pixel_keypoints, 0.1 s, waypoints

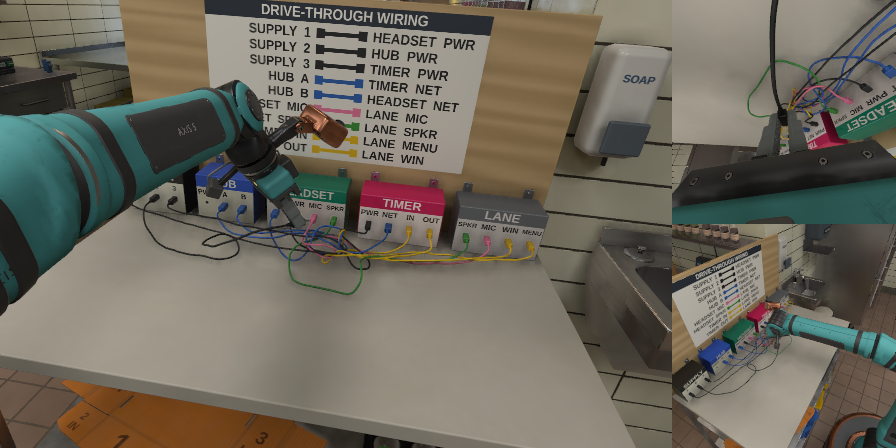R -73 -10 777, 38 67 63, -51 -41 75, 12. Base. Camera 490, 6 -89 -46

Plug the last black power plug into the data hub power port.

R401401540434473557427467541 B500500500
